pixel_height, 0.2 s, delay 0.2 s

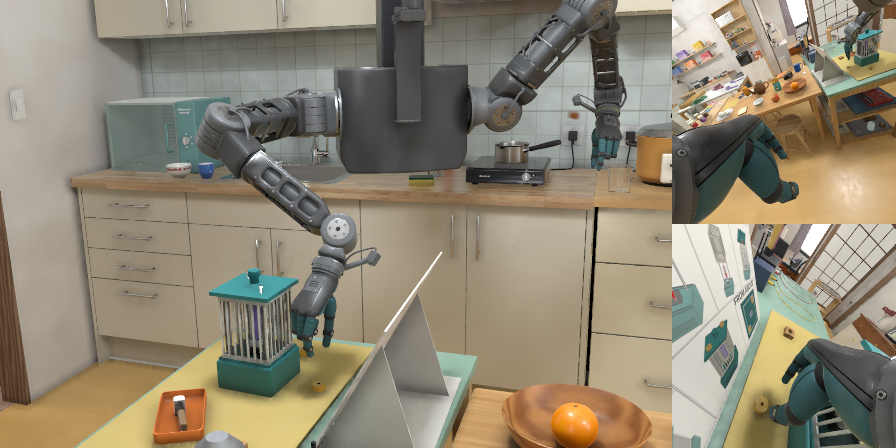R -52 542 1263, 0 100 1, -57 1 -82, 22, tips 15 21 125, 15 73 126, 7 44 74, -10 40 66. L 707 313 1916, -17 98 1, 9 0 100, 23, tips 15 -20 124, 15 -73 125, 7 -43 74, -10 -40 66. Base. Camera 644, -1 23 97, 100 3 0

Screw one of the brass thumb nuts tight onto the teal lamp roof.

R318366058499501500499t500500500i500500500m500500500r500500500 L596163332500500500501t500500500i500500499m500500500r499500500
